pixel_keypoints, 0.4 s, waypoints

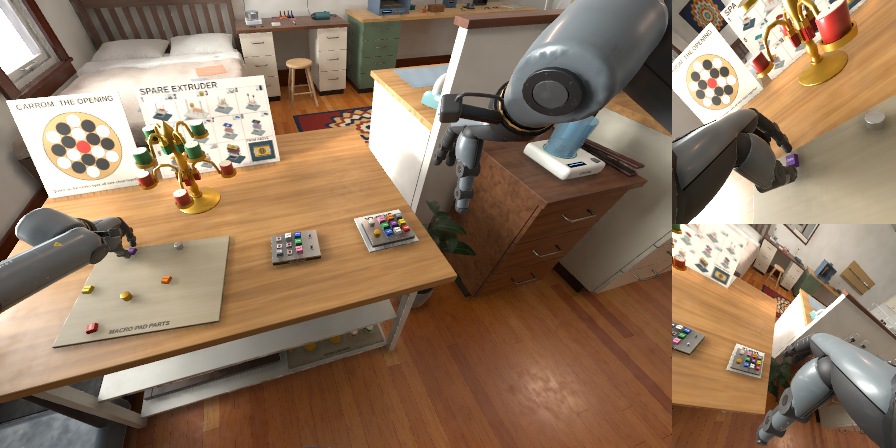R 183 -70 433, 0 70 72, 7 -72 69, 96, tips 17 -13 122, 29 106 124, 6 107 125, -18 107 121. L -560 65 739, -1 67 74, 30 71 -64, 9, tips 17 -28 124, 25 -64 125, 6 -44 75, -13 -40 66. Camera 1404, 0 -69 -72

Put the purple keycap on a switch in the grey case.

R644316502624469501607401501 L264489500291540504293530497t500495500i500504500m500500499r500500500
